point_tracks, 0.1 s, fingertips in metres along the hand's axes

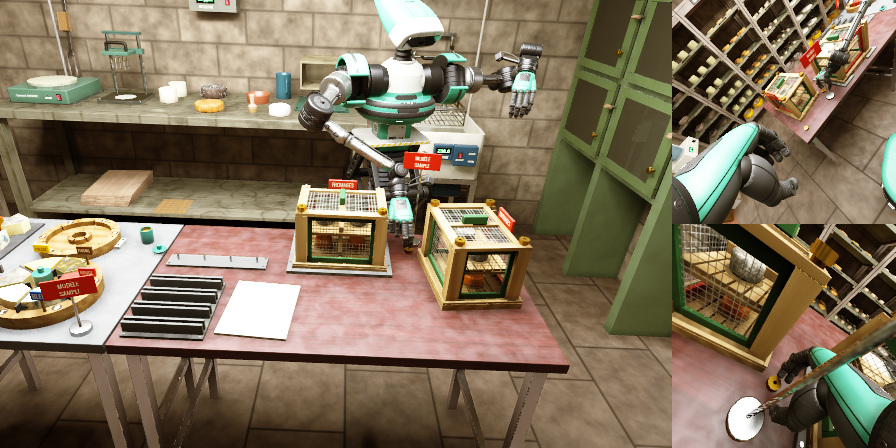R 227 52 1470, 7 91 41, -3 42 -91, 38, tips 15 20 124, 24 73 125, 7 73 125, -10 41 66, -21 39 60. L 627 -395 1603, -3 88 47, 36 -43 83, 32, tips 15 -24 124, 21 -70 125, 4 -70 125, -13 -71 122, -28 -73 109. Base. Camera 766, 3 -88 -47
0: (405.0, 204.8, 1.420)
1: (404.1, 235.1, 1.496)
2: (406.1, 243.1, 1.443)
3 thumb: (0.015, 0.020, 0.124)
4 index: (0.024, 0.073, 0.125)
5 middle: (0.007, 0.073, 0.125)
6 ring: (-0.010, 0.041, 0.066)
7 little: (-0.021, 0.039, 0.060)
10: (520.1, 76.2, 1.546)
11: (512.6, 109.6, 1.624)
12: (512.1, 113.0, 1.581)
13 thumb: (0.015, -0.024, 0.124)
14 index: (0.021, -0.070, 0.125)
15 middle: (0.004, -0.070, 0.125)
16 ring: (-0.013, -0.071, 0.122)
17 little: (-0.028, -0.073, 0.109)
base: (0.000, 0.000, 0.000)

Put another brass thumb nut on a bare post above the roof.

0: (405.4, 206.6, 1.411)
1: (406.1, 237.1, 1.485)
2: (408.0, 245.1, 1.433)
10: (520.1, 76.2, 1.546)
11: (512.6, 109.6, 1.624)
12: (512.1, 112.9, 1.582)
14 index: (0.021, -0.071, 0.125)
16 ring: (-0.013, -0.070, 0.122)
17 little: (-0.028, -0.072, 0.109)
